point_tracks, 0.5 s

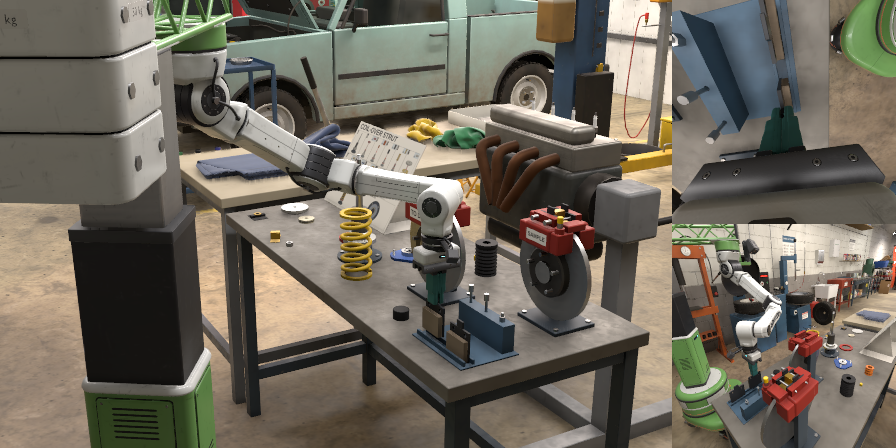R 225 166 1985, 2 95 33, -89 16 -42, 5. Base. Camera 1665, -2 -95 -32
0: (435.6, 246.6, 1.946)
1: (439.1, 295.3, 1.990)
2: (429.9, 297.4, 1.980)
base: (0.000, 0.000, 0.000)

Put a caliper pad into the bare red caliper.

0: (436.1, 190.1, 1.916)
1: (440.3, 242.3, 1.951)
2: (431.1, 242.2, 1.953)
